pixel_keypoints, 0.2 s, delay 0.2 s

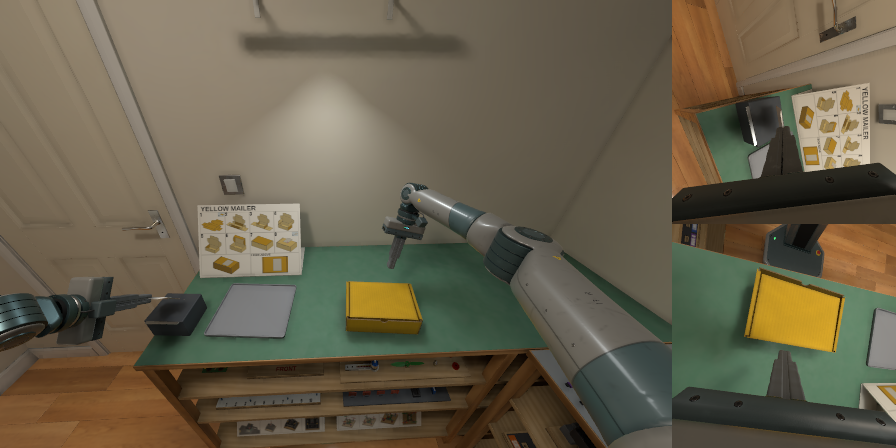R 197 144 801, -22 92 32, -98 -19 -11, 0. L -525 205 612, 1 19 98, 1 -98 19, 0. Base. Camera 680, 0 -86 -52

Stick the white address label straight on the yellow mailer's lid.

R564513501557559501550558500 L320613522356596518355607519 B500500500
